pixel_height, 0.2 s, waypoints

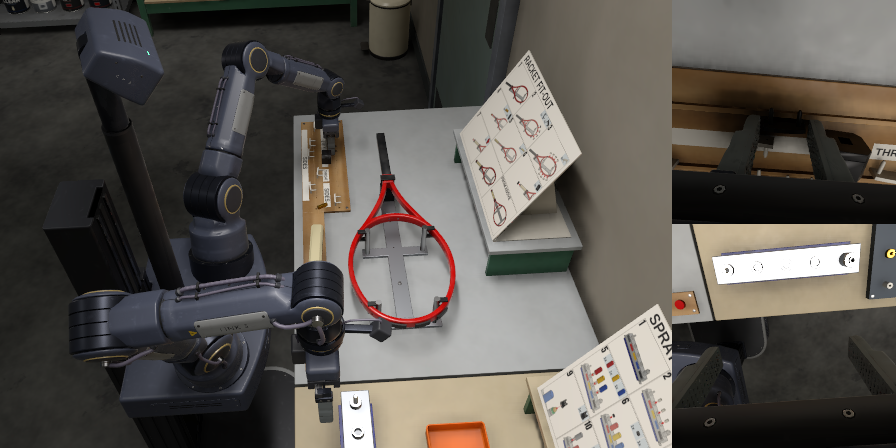R -43 885 514, 0 100 0, 5 0 -100, 110. L -49 1213 1512, 0 100 0, 5 0 -100, 41. Base. Camera 1231, -2 72 70, 100 3 0

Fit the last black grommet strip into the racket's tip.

R324380345500500500500 L330145018500500500460 B501500500
